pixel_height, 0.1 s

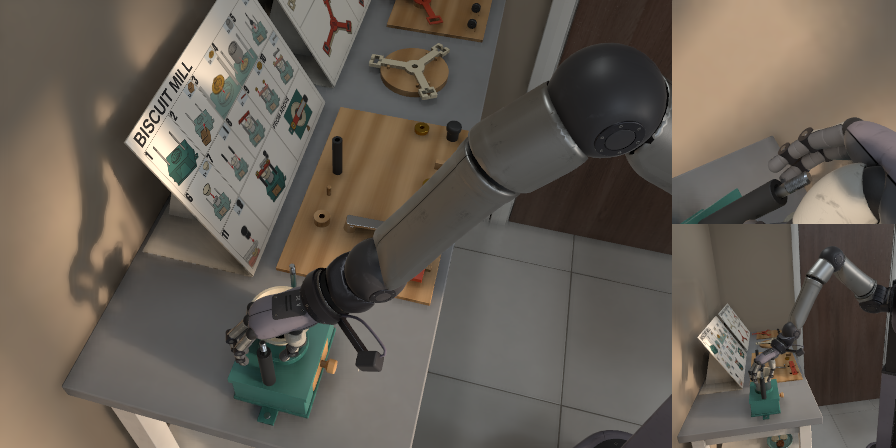R -93 752 380, -23 97 -3, -97 -23 -7, 37, tips 12 14 104, 20 64 105, 5 64 105, -8 34 55. Base. Camera 893, 0 79 61, 100 1 0

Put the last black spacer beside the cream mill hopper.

R262339170499501501501t500500500i500500500m500500500r500500499
